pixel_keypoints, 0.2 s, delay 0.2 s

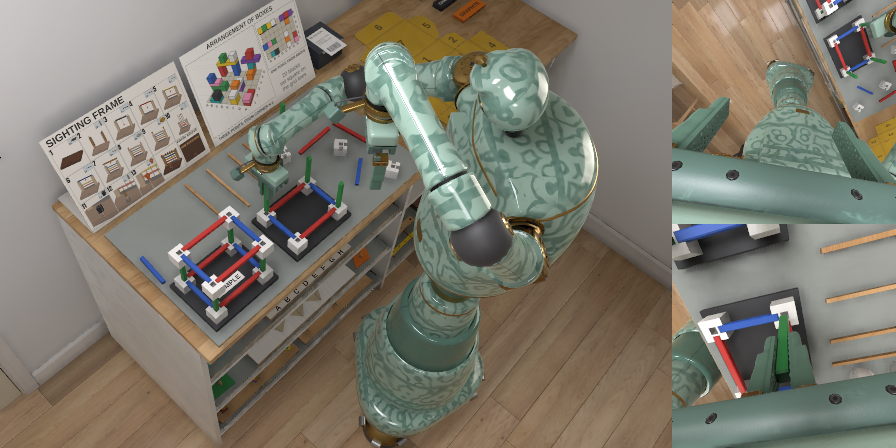R -182 -82 1785, -8 56 83, -74 -59 32, 11. L 66 -121 1217, -8 55 83, -5 -83 55, 110. Base. Camera 1612, 9 -55 -83

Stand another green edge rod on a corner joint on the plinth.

R430412504432457505427451502 L545329500 B500500500
